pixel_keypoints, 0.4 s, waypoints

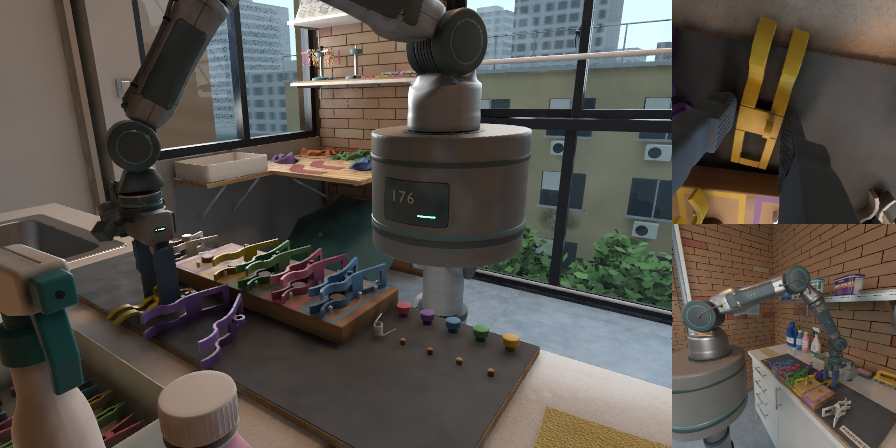R -305 116 767, 3 96 28, -69 -18 70, 46. Base. Camera 347, -3 -96 -28

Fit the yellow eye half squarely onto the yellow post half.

R310501500326609506314595494 B500500500
